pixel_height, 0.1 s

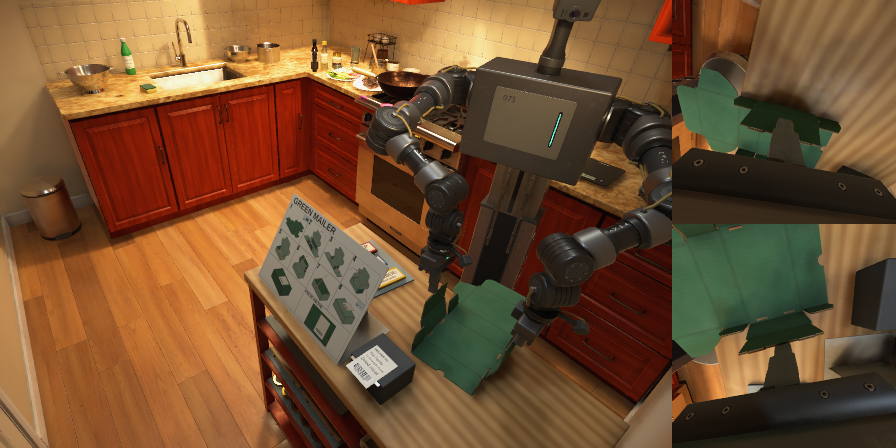R 287 790 811, 0 99 -14, -69 -10 -72, 0. L 464 790 638, 2 99 17, -69 14 -71, 0. Base. Camera 924, 2 58 81, 100 -3 0

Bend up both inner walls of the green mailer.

R421278143506500506501 L536346142494500494501 B500500500
